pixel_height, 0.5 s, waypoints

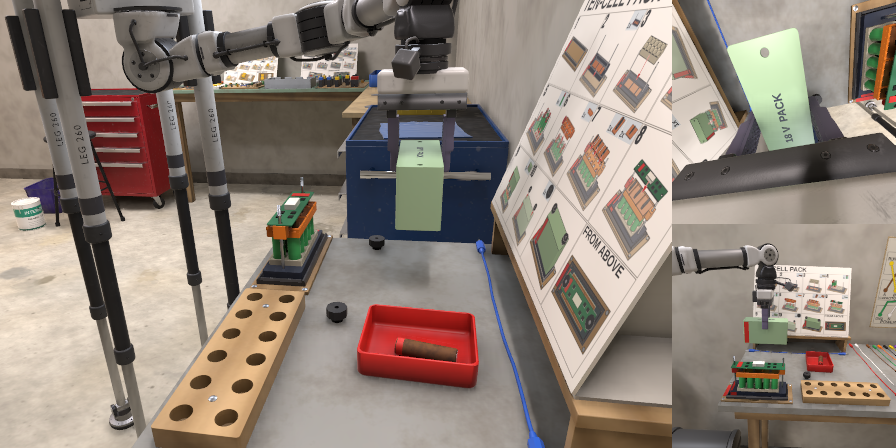R 110 164 631, 1 100 0, -99 1 16, 57. Camera 327, -1 37 93, 100 3 0

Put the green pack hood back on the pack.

R340122216500500500496
